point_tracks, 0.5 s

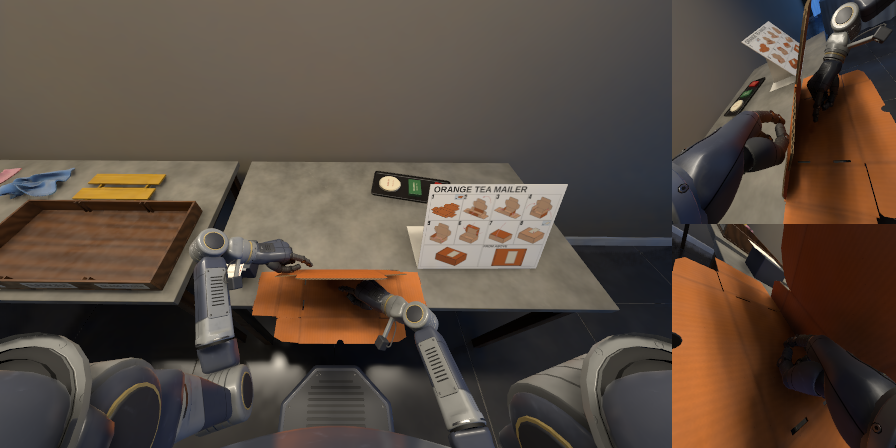R 71 252 741, -22 43 87, -70 -69 17, 0, tips 33 78 94, 29 113 120, 5 40 64, -9 37 59, -22 37 54. L -138 140 669, 22 63 74, -88 45 -12, 0, tips 33 -78 94, 29 -110 121, 5 -40 64, -10 -38 59, -22 -38 54. Base. Head 0 52. Camera 1526, 0 -62 -78
0: (369.3, 293.5, 0.636)
1: (358.5, 301.6, 0.739)
2: (354.2, 297.0, 0.742)
3: (0.033, 0.078, 0.094)
4: (0.029, 0.113, 0.120)
5: (0.005, 0.040, 0.064)
6: (-0.009, 0.037, 0.059)
7: (-0.022, 0.037, 0.054)
10: (271.6, 248.0, 0.580)
11: (285.9, 271.6, 0.668)
12: (292.0, 268.4, 0.670)
13: (0.033, -0.078, 0.094)
14: (0.029, -0.110, 0.121)
15: (0.005, -0.040, 0.064)
16: (-0.010, -0.038, 0.059)
17: (-0.022, -0.038, 0.054)
base: (0.000, 0.000, 0.000)
head: (0.000, 0.899)

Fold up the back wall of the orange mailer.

0: (368.7, 295.0, 0.642)
1: (359.3, 303.8, 0.744)
2: (354.9, 299.4, 0.748)
3: (0.033, 0.078, 0.095)
4: (0.026, 0.092, 0.126)
6: (-0.010, 0.037, 0.059)
7: (-0.021, 0.037, 0.054)
10: (272.3, 265.1, 0.575)
11: (285.6, 286.1, 0.665)
12: (291.8, 283.0, 0.667)
13: (0.033, -0.078, 0.095)
15: (0.005, -0.041, 0.064)
16: (-0.010, -0.038, 0.058)
17: (-0.022, -0.038, 0.055)
